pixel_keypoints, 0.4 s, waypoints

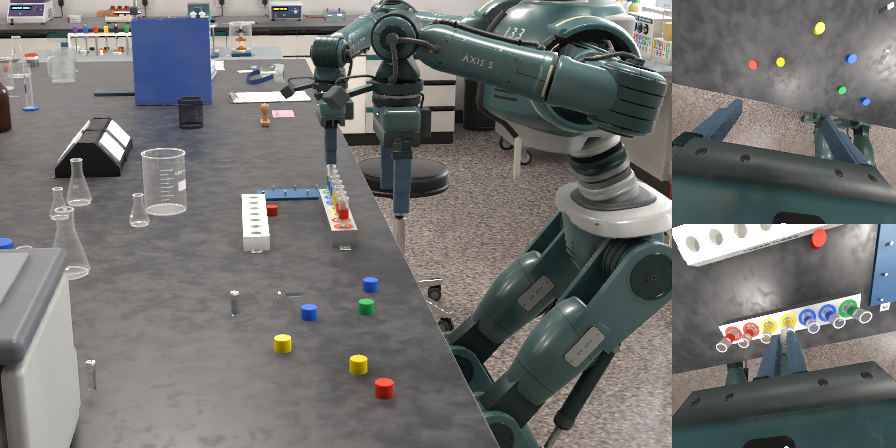R -11 -135 2042, 1 95 30, -10 -30 95, 10. L 79 -44 1374, 0 95 30, -9 -30 95, 110. Base. Camera 613, 0 -96 -29

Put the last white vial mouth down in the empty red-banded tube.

R503322455504417456503413454 L559319500 B500500500
